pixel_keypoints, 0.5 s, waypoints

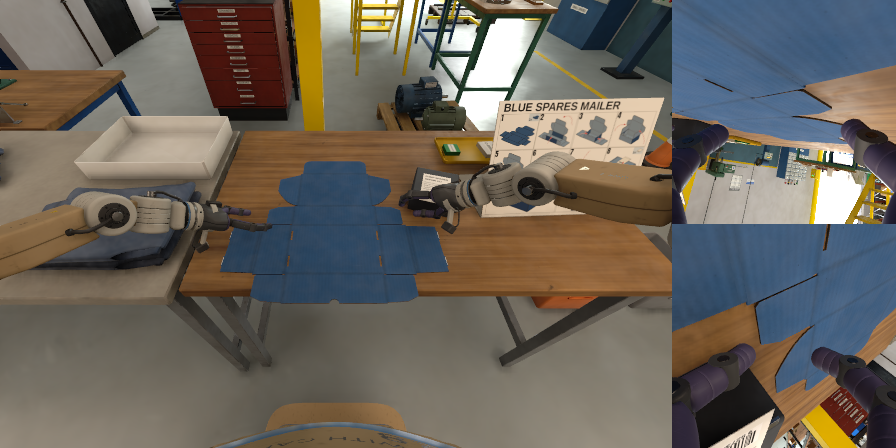R 198 -42 709, -54 14 83, -78 -44 -44, 39, tips 0 -28 146, 0 28 146. L -207 -13 694, 62 2 78, -72 -36 59, 80, tips 0 49 146, 0 -48 146. Base. Head 0 49. Camera 565, 0 -66 -75

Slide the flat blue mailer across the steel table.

R614460501580483501566467501t500500500i500500500 L374489501409480504432502499t500500500i500500500 B500500500
